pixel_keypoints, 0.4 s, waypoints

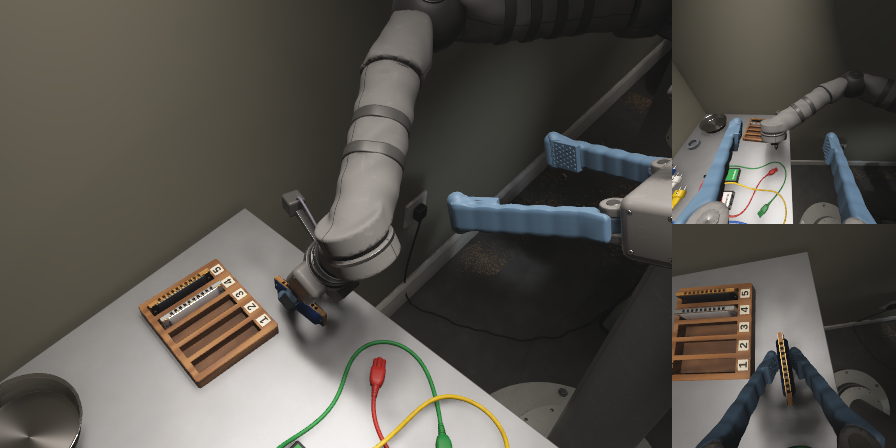R -58 102 944, -33 34 88, 68 -56 47, 18. L 152 -37 548, -64 -18 75, 73 -42 53, 124. Camera 805, -1 -66 -75

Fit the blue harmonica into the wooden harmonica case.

R488534469450593464460571464
